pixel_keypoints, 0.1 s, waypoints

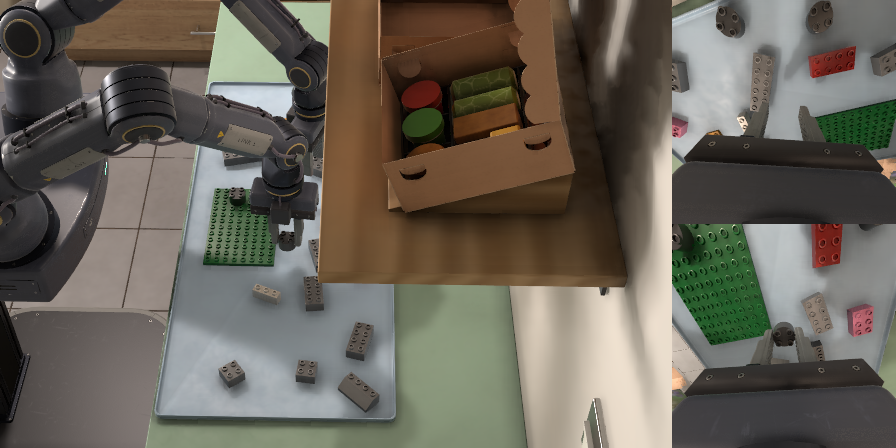R -87 23 1892, 1 69 72, 99 10 -11, 30. L -43 -120 2017, 0 69 72, -38 67 -64, 43. Base. Camera 1449, -1 -69 -72

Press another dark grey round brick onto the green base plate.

R402412528401483525413484528 L529319513519406514538378511 B500500500
